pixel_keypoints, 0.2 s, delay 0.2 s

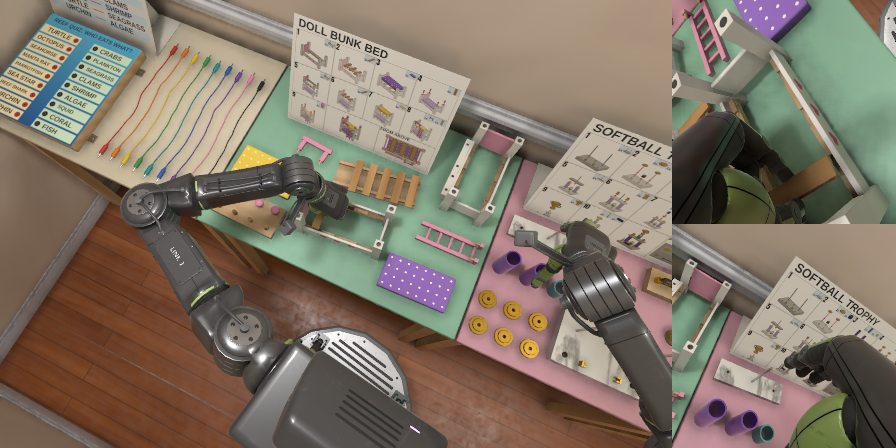R 379 55 756, 1 31 95, 60 -76 25, 96, tips 15 -12 123, 21 106 124, 4 106 125, -13 107 122, -28 104 102. L -34 -33 1059, -26 5 96, -91 -36 -22, 6, tips 15 -32 124, 16 -62 126, 7 -45 63, -10 -43 56, -22 -42 51. Base. Camera 1829, -1 -31 -95

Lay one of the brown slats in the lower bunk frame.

R752516500699585500730507500 L497473510482477510489481508t502488496i502511497m500500500r500501500l501501500 B500500500
